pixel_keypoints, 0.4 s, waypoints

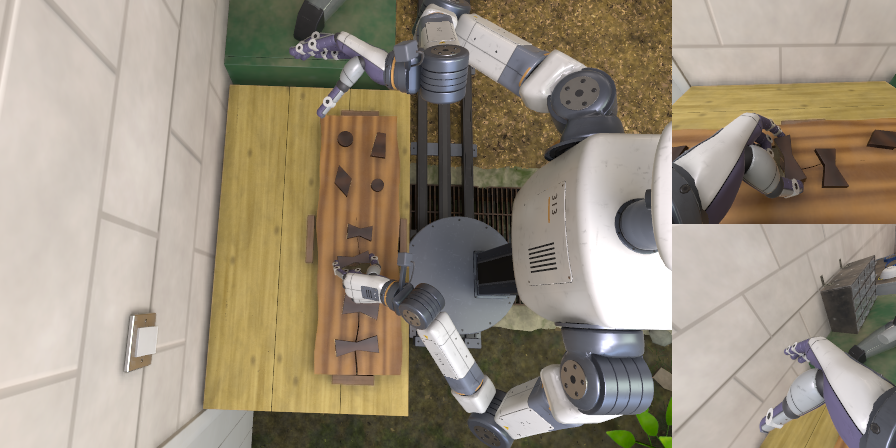R -44 -242 747, -83 41 38, -38 -91 15, 96, tips 15 -12 123, 21 106 124, 4 106 125, -13 107 122, -28 104 102. L 43 89 1052, -13 -43 89, 98 -20 4, 47, tips 15 -4 125, 17 -88 126, 7 -44 65, -9 -40 58, -21 -40 52. Base. Camera 1974, 1 -17 -98

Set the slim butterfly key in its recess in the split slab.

R534225500 L527611497529564497507570498t503459493i502542492m500499498r499499499l500500499 B500500500
